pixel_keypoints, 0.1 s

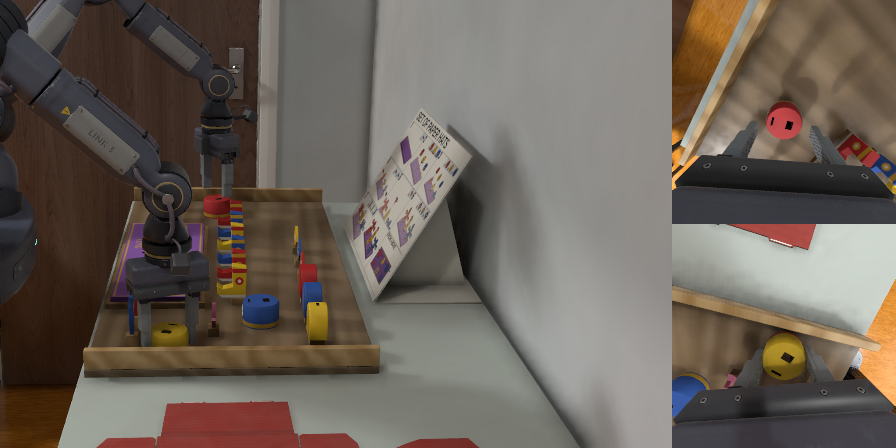R -244 164 1418, -4 95 31, -90 10 -43, 55. L -254 -79 2072, -4 95 30, 60 26 -76, 74. Base. Camera 631, 4 -95 -30

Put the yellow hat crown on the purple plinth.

R332544499356654498310665500 B500500500
